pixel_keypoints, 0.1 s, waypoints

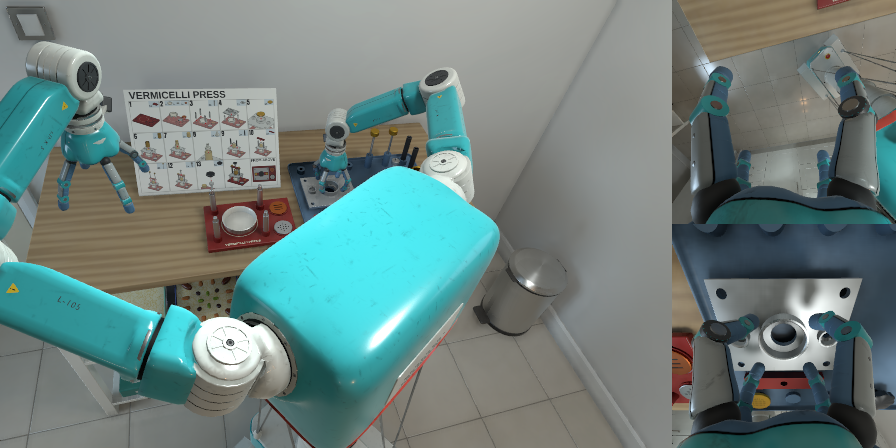R -17 -129 1370, -11 67 73, 86 43 -27, 73, tips 0 -43 123, 43 0 123, 0 43 123, -43 0 123. L -401 -69 770, -11 67 73, 67 -49 56, 126, tips 0 73 123, 73 0 123, 0 -73 123, -73 0 123. Base. Camera 973, 12 -67 -73

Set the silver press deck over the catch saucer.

R497398509483435507503450511t500509500i492500500m500492500r508500500 L250355501 B501500500
